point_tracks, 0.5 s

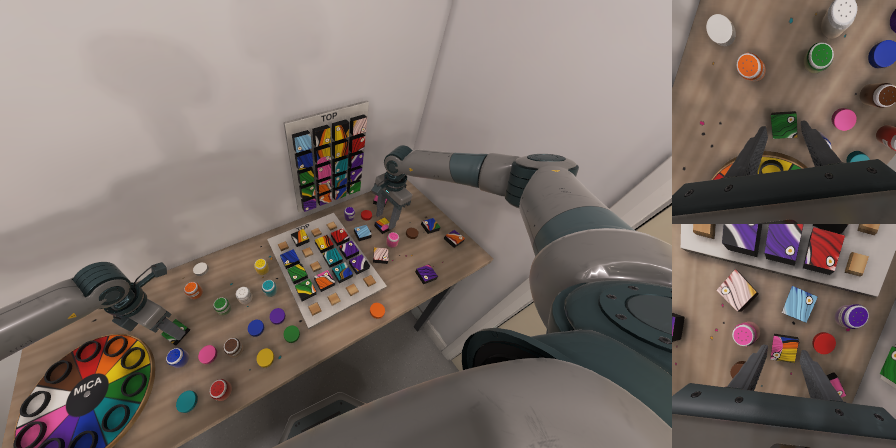R 182 -17 953, -1 64 77, -54 -65 53, 60. L -451 282 703, 0 63 77, 91 32 -27, 62. Base. Camera 1586, 0 -64 -77
0: (390.4, 194.5, 0.861)
1: (391.9, 225.4, 0.932)
2: (377.9, 211.4, 0.974)
10: (142.7, 310.6, 0.611)
11: (179.5, 333.9, 0.692)
12: (157.1, 320.8, 0.715)
base: (0.000, 0.000, 0.000)

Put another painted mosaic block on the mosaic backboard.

0: (390.4, 194.5, 0.861)
1: (391.9, 225.4, 0.931)
2: (377.9, 211.4, 0.974)
10: (141.8, 315.4, 0.602)
11: (184.0, 323.4, 0.708)
12: (151.2, 331.5, 0.694)
